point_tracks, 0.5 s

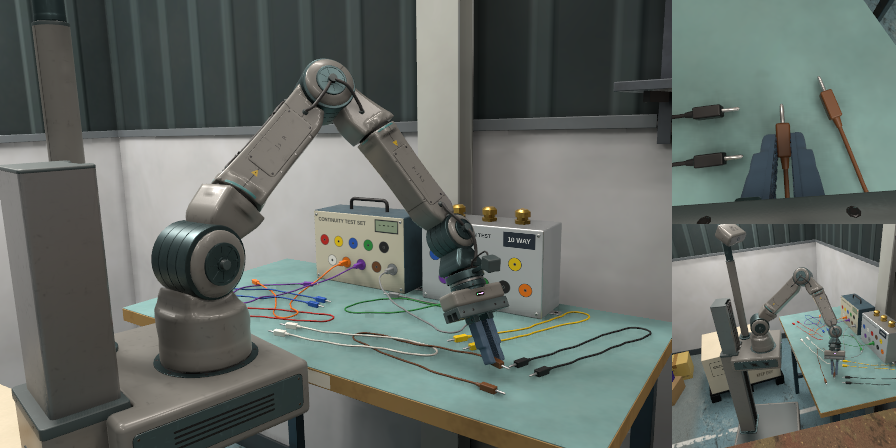R 271 229 1002, 27 92 -28, -88 12 -46, 11. Base. Camera 450, -4 -98 -18
0: (468.4, 289.0, 1.035)
1: (498.3, 353.0, 1.009)
2: (484.9, 356.9, 0.995)
base: (0.000, 0.000, 0.000)

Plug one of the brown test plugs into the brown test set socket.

0: (447.6, 237.2, 1.061)
1: (478.1, 297.0, 1.041)
2: (471.5, 299.5, 1.028)
base: (0.000, 0.000, 0.001)
